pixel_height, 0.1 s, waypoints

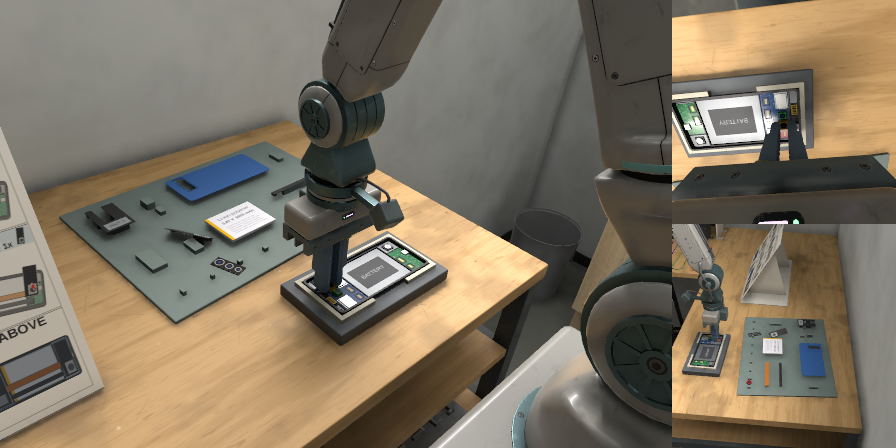R 21 442 531, 0 100 1, -74 0 -67, 10. Camera 479, 4 56 83, 100 -7 0

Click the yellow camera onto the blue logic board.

R327281030500500500497
